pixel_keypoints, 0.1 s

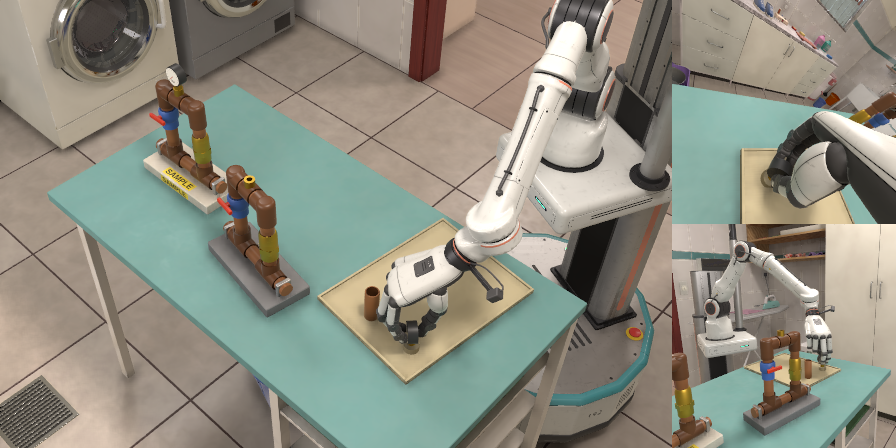R 150 207 1662, 1 70 71, -100 6 -5, 14, tips 22 50 176, 34 86 178, 9 85 178, -14 60 79, -31 59 72. Base. Camera 1397, 0 -70 -71

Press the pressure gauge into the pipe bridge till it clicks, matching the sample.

R579585491579644491569646492t503529489i498486495m499485493r500500500l501500500 B500500500
